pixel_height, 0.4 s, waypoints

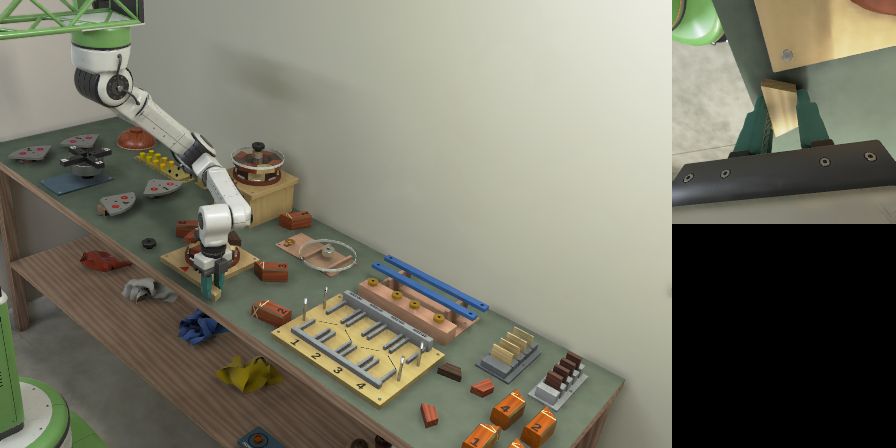R -234 1105 1599, 0 100 0, 69 0 72, 29. Base. Camera 1126, 5 48 88, 100 -10 0

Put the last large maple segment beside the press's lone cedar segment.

R213262096500450500491
